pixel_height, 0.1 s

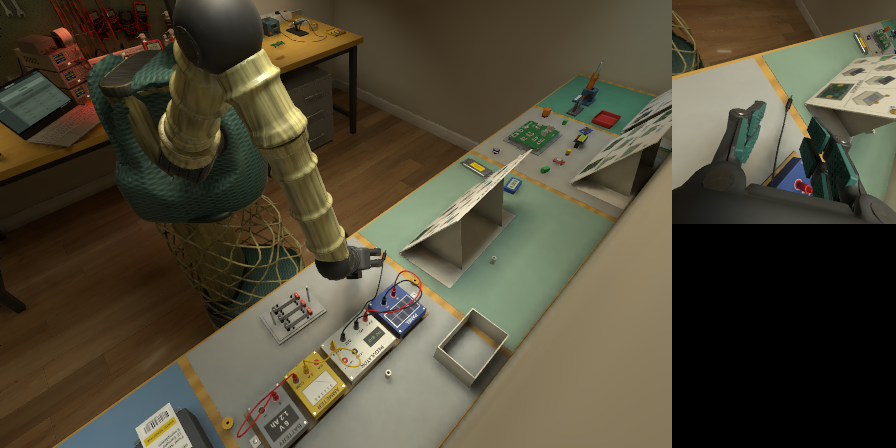R 59 780 597, 36 73 58, 93 -31 -18, 56. Base. Camera 893, -3 73 68, 100 3 0

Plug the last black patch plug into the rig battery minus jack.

R370251110517502507500 B500500500
